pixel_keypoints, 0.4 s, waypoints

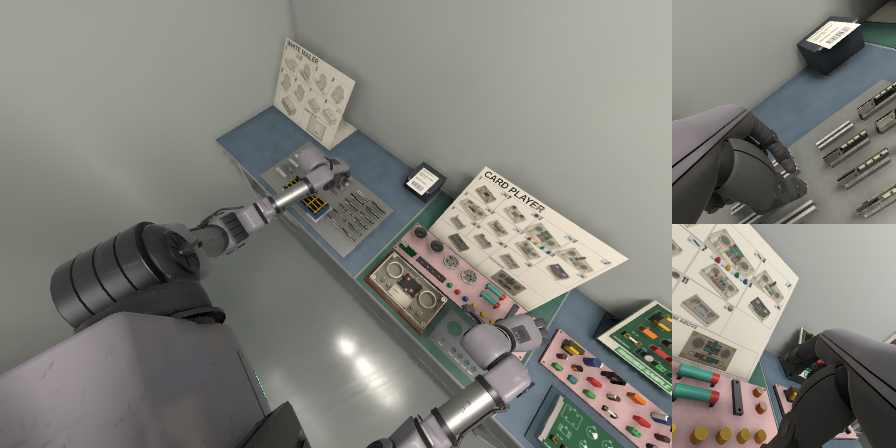R 488 284 674, 39 37 84, 89 -40 -24, 96, tips 15 -12 123, 26 105 124, 5 106 125, -16 106 122, -40 102 103. L 16 -158 931, 2 43 90, -73 62 -28, 0, tips 23 -35 125, 22 -60 125, 5 -36 73, -11 -33 67, -26 -32 63. Base. Camera 869, 0 -43 -90

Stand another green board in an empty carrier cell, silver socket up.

R683648500650658500694640500 L506411558511449529515445530t500500500i500500500m500501500r500500500l500500499 B500500500
